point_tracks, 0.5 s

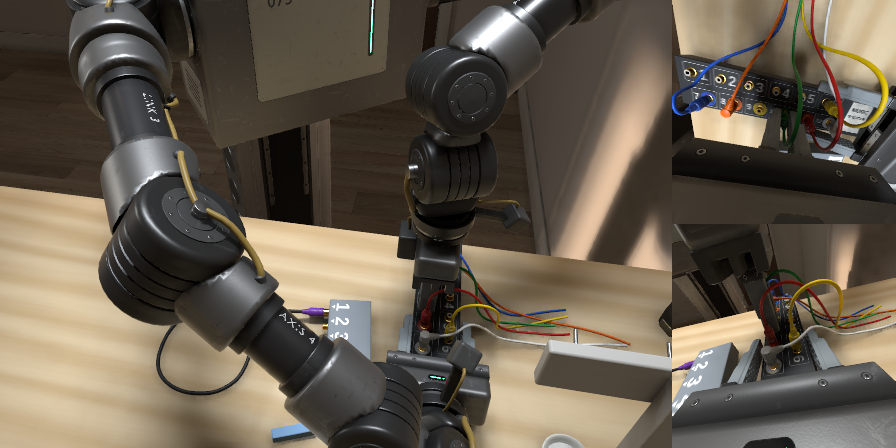R 125 132 667, 18 -48 86, 98 12 -14, 60. L 119 93 692, 0 73 68, -19 67 -72, 11. Base. Camera 586, 0 -73 -68
0: (432.9, 403.1, 0.564)
1: (403.5, 324.6, 0.673)
2: (468.1, 334.2, 0.662)
10: (439.0, 227.3, 0.610)
11: (426.0, 304.1, 0.681)
12: (427.5, 285.9, 0.703)
base: (0.000, 0.000, 0.000)

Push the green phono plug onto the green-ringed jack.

0: (432.6, 404.5, 0.566)
1: (407.3, 326.7, 0.674)
2: (463.7, 335.2, 0.664)
10: (439.1, 227.2, 0.609)
11: (425.7, 308.5, 0.675)
12: (428.0, 281.3, 0.708)
